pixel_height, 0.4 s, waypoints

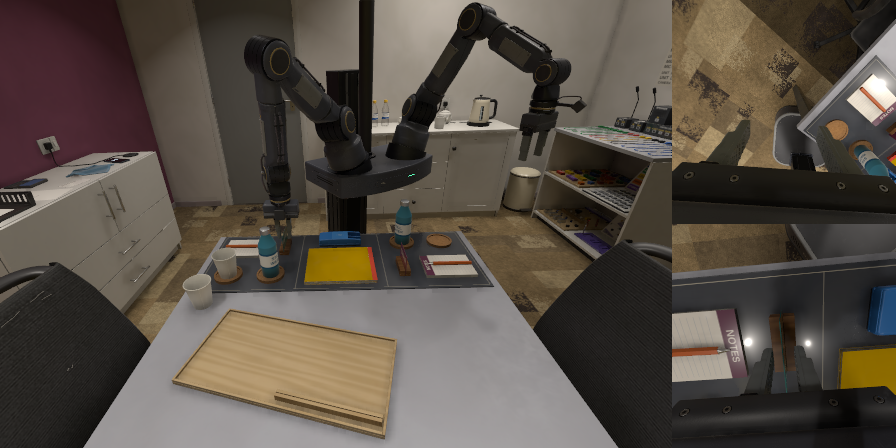R -191 520 934, 0 100 1, 100 0 0, 23. L 582 270 945, 0 100 0, -83 0 -56, 76. Base. Camera 581, -1 46 89, 100 3 0

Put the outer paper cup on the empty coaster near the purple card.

R283231070500501500501 L530153311 B500500500
